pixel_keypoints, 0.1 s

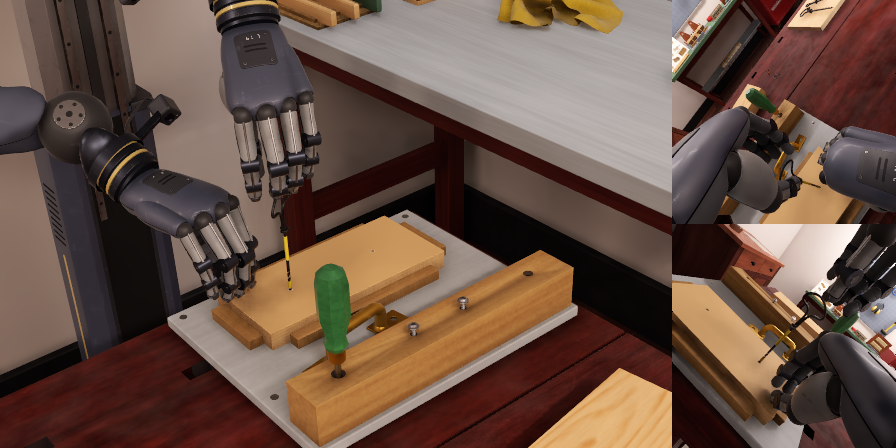R -100 55 1056, 38 88 28, 75 -12 -65, 1, tips 15 39 124, 21 56 125, 4 56 125, -12 57 121, -28 58 110. L -73 -45 991, 7 86 51, -23 -48 85, 27, tips 14 -27 124, 22 -67 125, 3 -72 125, -12 -73 122, -28 -72 110. Base. Camera 617, -6 -86 -51

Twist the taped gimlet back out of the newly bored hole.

R349432504386592509412589499t498483503 L409241505430400506415439504t501502500i499499500m501503501r499503500l501500499
